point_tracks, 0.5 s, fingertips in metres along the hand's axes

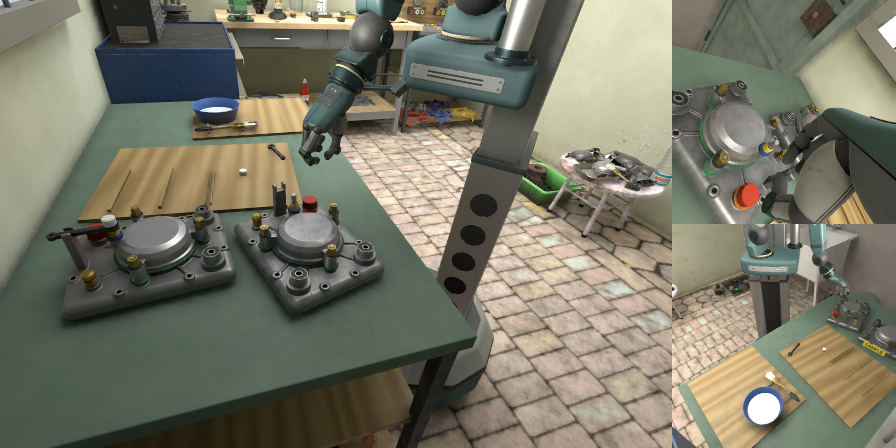R -29 -114 671, -13 78 61, -67 39 -64, 7, tips 18 31 106, 18 63 107, 6 43 73. Base. Camera 1251, 6 -81 -59
0: (326.8, 98.5, 0.597)
1: (324.3, 160.0, 0.679)
2: (314.2, 164.1, 0.662)
3 thumb: (0.018, 0.031, 0.106)
4 index: (0.018, 0.063, 0.107)
5 middle: (0.006, 0.043, 0.073)
base: (0.000, 0.000, 0.000)

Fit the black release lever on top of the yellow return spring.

0: (344.3, 95.3, 0.598)
1: (333.6, 153.5, 0.687)
2: (325.4, 158.7, 0.667)
3 thumb: (0.018, 0.030, 0.106)
4 index: (0.017, 0.064, 0.108)
5 middle: (0.006, 0.043, 0.074)
